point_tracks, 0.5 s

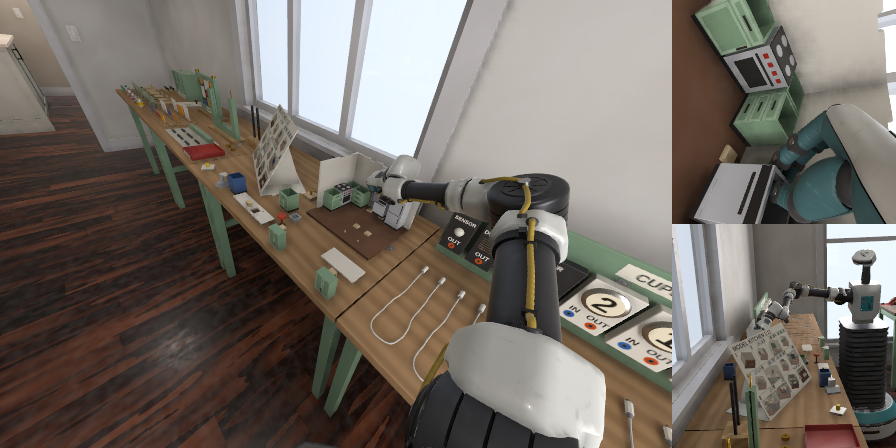R 162 -104 838, 27 46 84, -66 -56 51, 0, tips 14 38 124, 24 52 126, 6 53 125, -10 43 56, -22 42 51. Base. Head -45 30. Camera 503, 13 -79 -61
0: (374.5, 174.4, 0.736)
1: (380.4, 196.5, 0.832)
2: (376.3, 193.9, 0.843)
3: (0.014, 0.038, 0.124)
4: (0.024, 0.052, 0.126)
5: (0.006, 0.053, 0.125)
6: (-0.010, 0.043, 0.056)
7: (-0.022, 0.042, 0.051)
base: (0.000, 0.000, 0.000)
head: (-0.787, 0.523)

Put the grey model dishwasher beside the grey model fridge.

0: (374.6, 175.3, 0.737)
1: (380.4, 197.2, 0.834)
2: (376.4, 194.6, 0.844)
3: (0.016, 0.049, 0.120)
4: (0.022, 0.047, 0.124)
5: (0.005, 0.049, 0.123)
